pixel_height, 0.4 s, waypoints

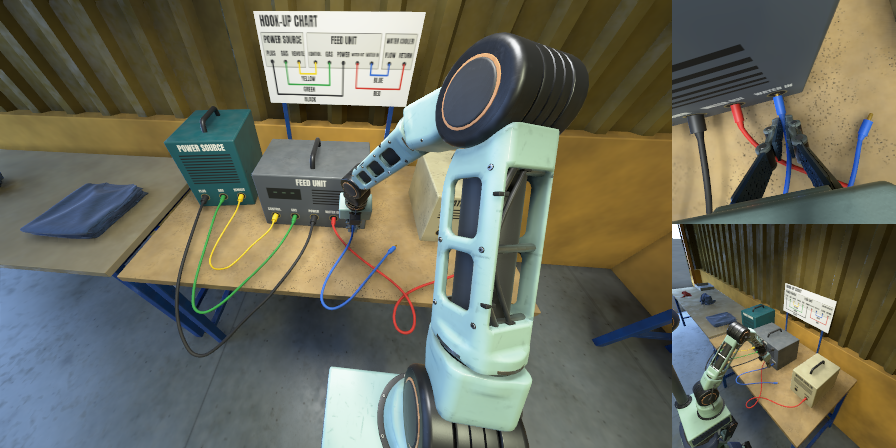R 61 592 549, 2 95 32, 100 0 -7, 7. Base. Camera 663, 0 72 69, 100 0 0

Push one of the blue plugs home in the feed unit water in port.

R352223071500500500493 B500500500
